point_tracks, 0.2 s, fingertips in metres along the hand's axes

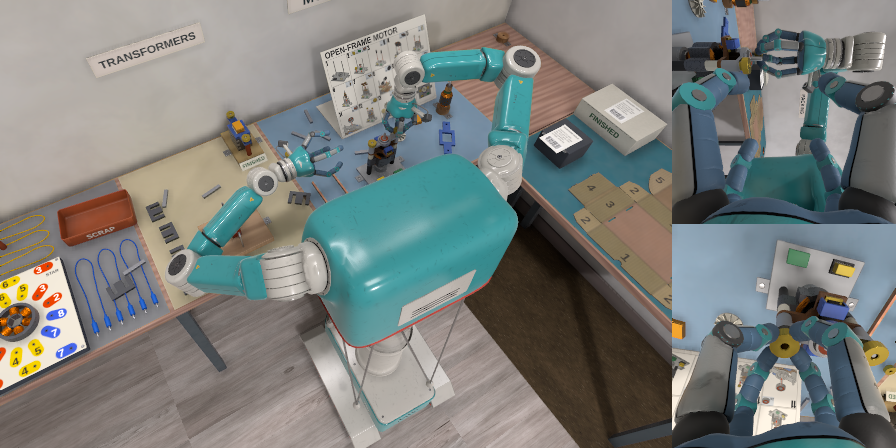R 183 -279 1334, -2 55 84, -100 -4 0, 18, tips 0 -15 122, 15 0 122, 0 17 122, -16 0 122. L -10 -204 1228, 85 -44 30, -36 -89 -27, 76, tips 0 44 123, 45 0 123, 0 -45 123, -45 0 123. Base. Camera 1128, 1 -54 -84
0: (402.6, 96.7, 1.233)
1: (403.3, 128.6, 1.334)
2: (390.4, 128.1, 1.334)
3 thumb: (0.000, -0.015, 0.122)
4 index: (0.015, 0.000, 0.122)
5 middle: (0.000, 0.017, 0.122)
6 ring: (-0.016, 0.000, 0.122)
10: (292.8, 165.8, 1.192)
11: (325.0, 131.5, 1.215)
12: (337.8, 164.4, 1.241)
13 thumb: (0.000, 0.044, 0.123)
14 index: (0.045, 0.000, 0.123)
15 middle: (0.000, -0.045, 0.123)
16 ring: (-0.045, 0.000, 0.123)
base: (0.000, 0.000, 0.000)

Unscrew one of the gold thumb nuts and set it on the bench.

0: (403.5, 92.5, 1.222)
1: (401.5, 125.1, 1.322)
2: (393.7, 124.6, 1.323)
3 thumb: (0.000, 0.002, 0.111)
4 index: (-0.012, 0.000, 0.104)
5 middle: (0.000, -0.010, 0.105)
6 ring: (0.011, 0.000, 0.105)
10: (292.9, 165.9, 1.192)
11: (325.0, 131.5, 1.215)
12: (337.9, 164.5, 1.241)
13 thumb: (0.000, 0.045, 0.123)
base: (0.000, 0.000, 0.001)
